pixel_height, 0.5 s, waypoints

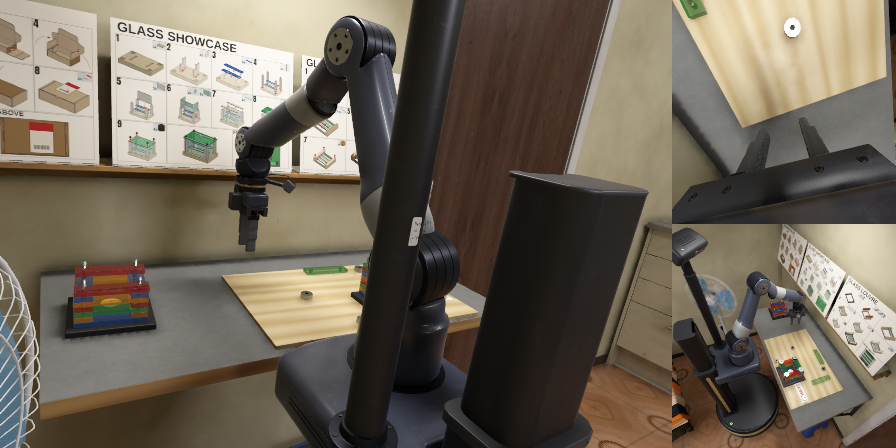R -159 333 987, 2 100 -6, 46 -6 -89, 44. Base. Camera 463, 3 26 97, 99 -14 0

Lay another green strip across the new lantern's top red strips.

R306247089506500502500 B500500500
